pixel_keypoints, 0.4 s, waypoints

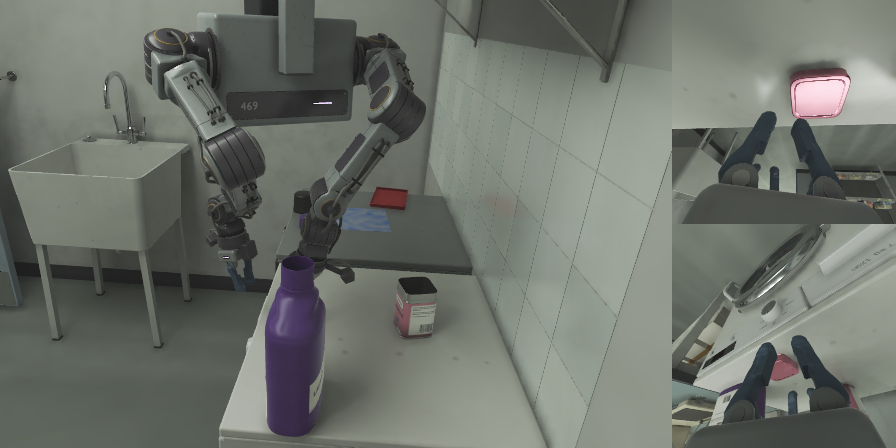R -207 132 1092, 18 94 29, 42 -34 84, 18. L -80 160 1039, -26 84 47, -42 34 -84, 18. Base. Camera 639, 4 -92 -39

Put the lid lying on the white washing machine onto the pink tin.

R396511500 L475542500458615500466603500 B538471624
